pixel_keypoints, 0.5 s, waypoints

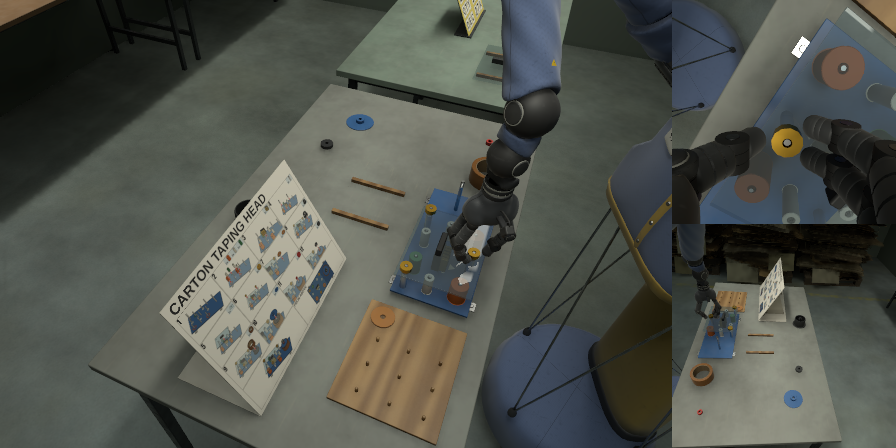R 314 58 1053, 0 68 73, -99 9 -9, 30, tips 0 -27 177, 15 25 178, -15 26 178. Base. Camera 903, 0 -69 -73

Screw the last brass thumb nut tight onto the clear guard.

R651481501643537500632538502t500509500i500492500m500490500 B500500500
